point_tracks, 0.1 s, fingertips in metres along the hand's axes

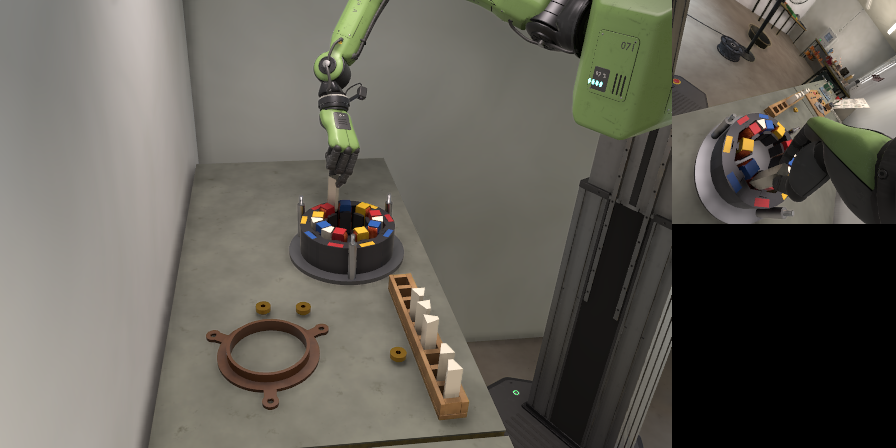R 0 -96 1313, -24 87 43, 40 50 -77, 6, tips 15 32 124, 16 62 125, 6 45 63, -11 44 55. Base. Camera 725, 2 -86 -50
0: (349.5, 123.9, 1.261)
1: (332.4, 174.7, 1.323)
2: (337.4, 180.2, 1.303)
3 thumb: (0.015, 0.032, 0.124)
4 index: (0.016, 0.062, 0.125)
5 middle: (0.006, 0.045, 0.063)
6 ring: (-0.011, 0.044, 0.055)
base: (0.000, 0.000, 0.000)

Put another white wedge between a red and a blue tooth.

0: (349.4, 124.9, 1.263)
1: (332.9, 176.2, 1.322)
2: (336.7, 180.4, 1.307)
3 thumb: (0.020, 0.069, 0.105)
4 index: (0.023, 0.026, 0.104)
base: (0.000, 0.000, -0.001)
